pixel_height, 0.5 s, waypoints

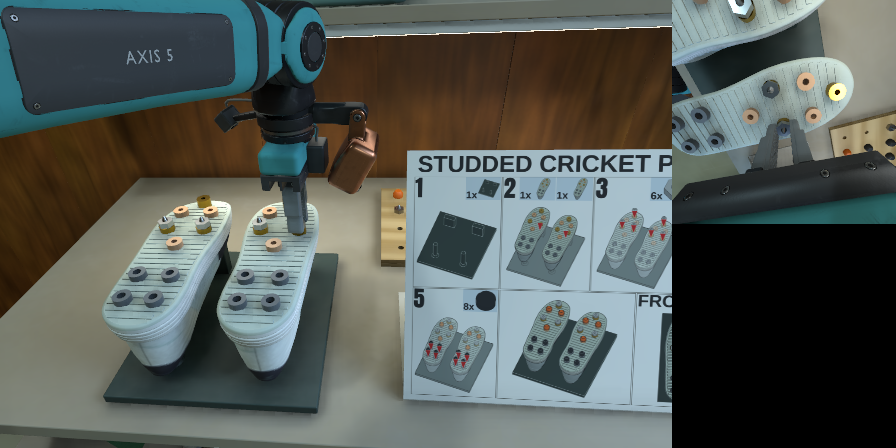R -67 316 493, 0 100 0, 15 0 99, 17. Base. Camera 478, -3 55 83, 100 5 0

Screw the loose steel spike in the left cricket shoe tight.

R296216164500520500494 B500500500
